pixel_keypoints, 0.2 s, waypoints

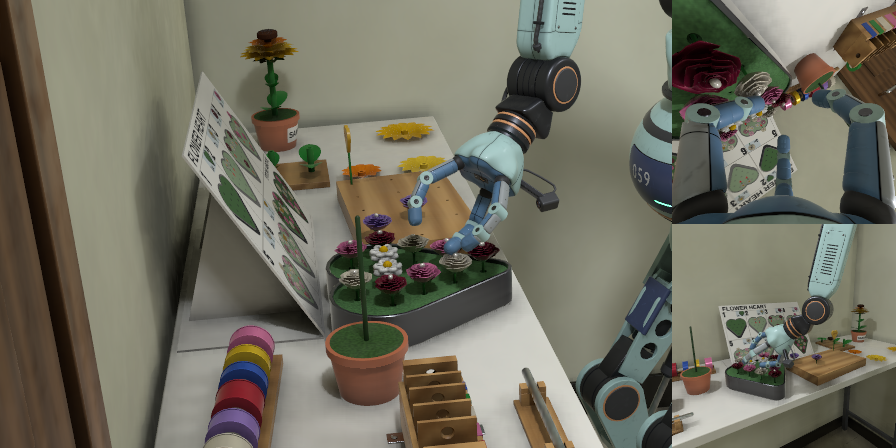R 142 14 1390, -54 81 -23, -28 -43 -86, 64, tips 0 -33 143, 38 22 146, -38 21 147. Base. Camera 1442, -8 -92 -37

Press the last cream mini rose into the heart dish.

R657400500616529496605494504t500501504i490494501m511494500
